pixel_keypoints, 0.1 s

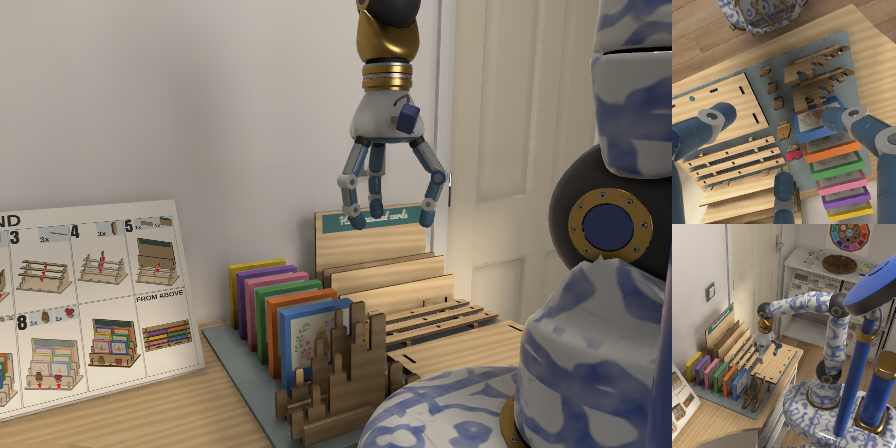R 62 -14 592, 0 98 20, -93 -7 36, 75, tips 0 -51 147, 37 21 147, -37 21 147. Base. Camera 382, -1 -98 -19

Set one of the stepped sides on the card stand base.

R539369490565520487511509493t500509500i489494500m511494500
